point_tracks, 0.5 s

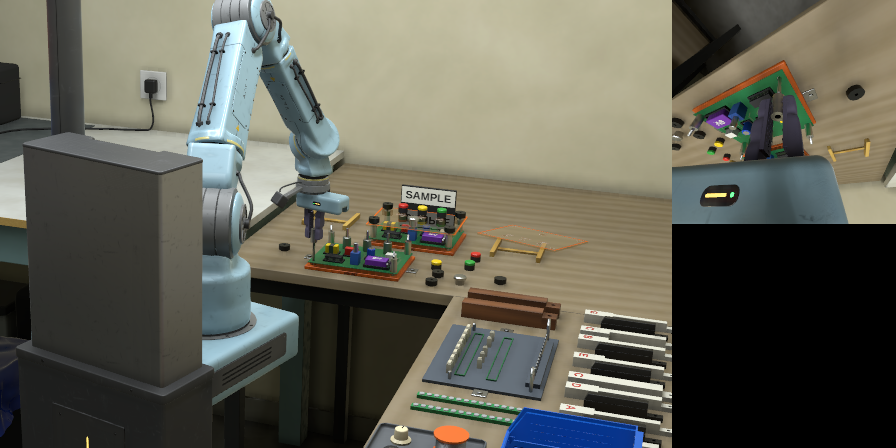R -50 16 2299, -3 95 30, -84 -19 50, 12. Base. Camera 775, 4 -95 -30
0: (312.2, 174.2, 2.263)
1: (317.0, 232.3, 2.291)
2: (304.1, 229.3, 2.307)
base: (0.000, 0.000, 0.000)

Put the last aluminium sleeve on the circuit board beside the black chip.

0: (311.9, 176.6, 2.265)
1: (314.4, 234.0, 2.296)
2: (306.3, 232.2, 2.306)
